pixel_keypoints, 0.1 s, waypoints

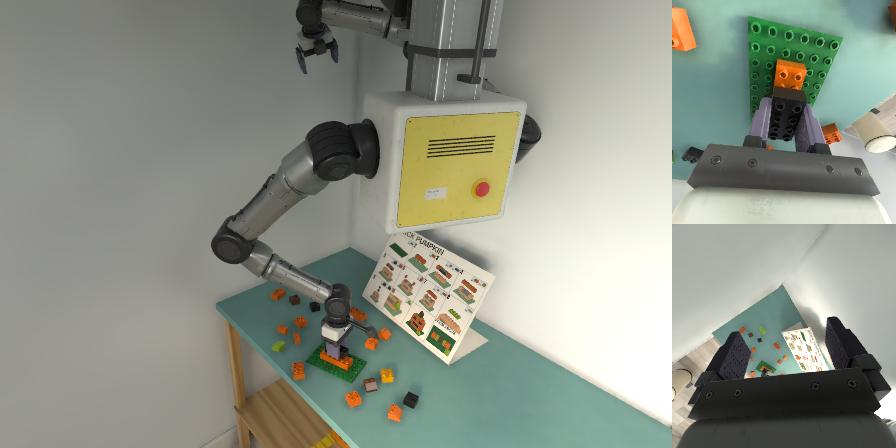R -54 -504 1336, 10 53 84, 92 -37 13, 94. L 3 368 1268, -2 90 44, -52 37 -77, 31. Base. Camera 947, 2 -90 -44

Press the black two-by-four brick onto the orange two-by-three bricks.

R476205500 L501640505499691514501685495 B500500500
